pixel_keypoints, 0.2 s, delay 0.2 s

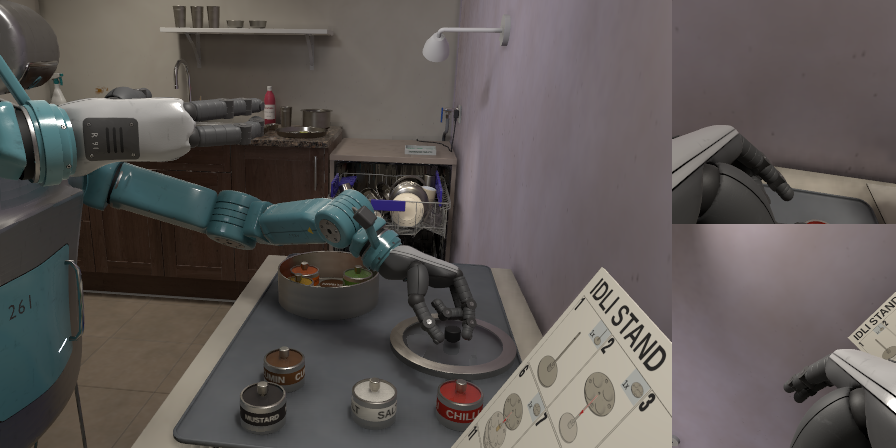R -135 -116 548, 24 -36 90, 97 17 -18, 96, tips 15 -12 123, 21 106 124, 4 106 125. L 153 143 751, 19 85 -50, -96 6 -26, 14, tips 15 -27 124, 15 -67 125, 7 -44 74. Camera 456, 2 -96 -29

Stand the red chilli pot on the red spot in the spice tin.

R291360500 L594583483609708482629704481t500499500i500502500m500500500
